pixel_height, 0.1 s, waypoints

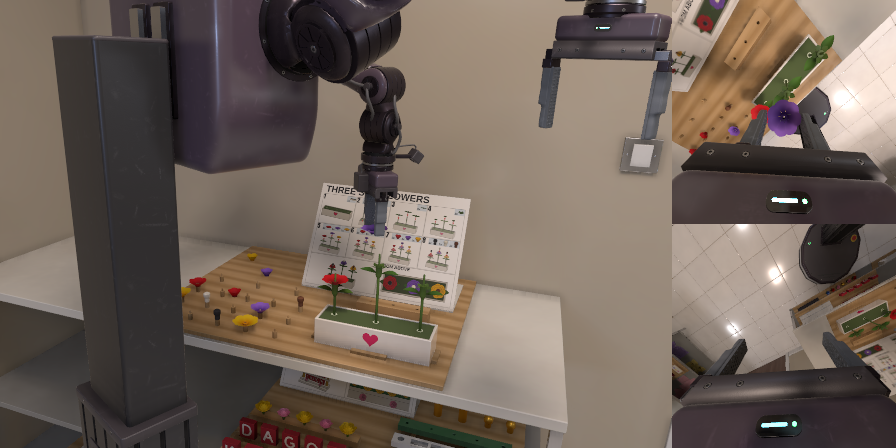R 313 65 659, 0 100 0, -70 0 71, 110. L 90 330 1081, 0 100 0, 29 0 -96, 48. Base. Camera 622, 1 29 96, 100 -3 0

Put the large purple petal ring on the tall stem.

R594122557500500500500 L379233274499499500499 B500500501
